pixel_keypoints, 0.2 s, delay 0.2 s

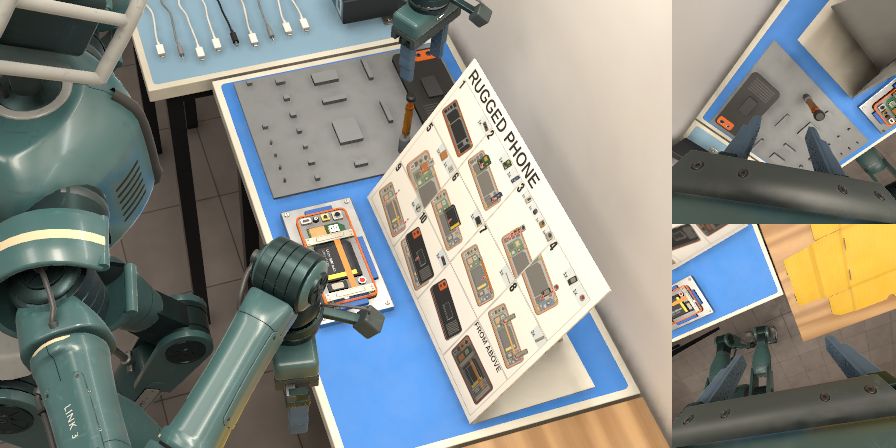R -51 177 1256, -2 61 79, 14 79 -60, 110. L 135 -255 1714, -2 61 79, -68 57 -46, 62. Base. Camera 1360, 2 -61 -79

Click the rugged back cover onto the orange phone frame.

R454645500448656500462803500 L605137524599245520595193526 B500500500
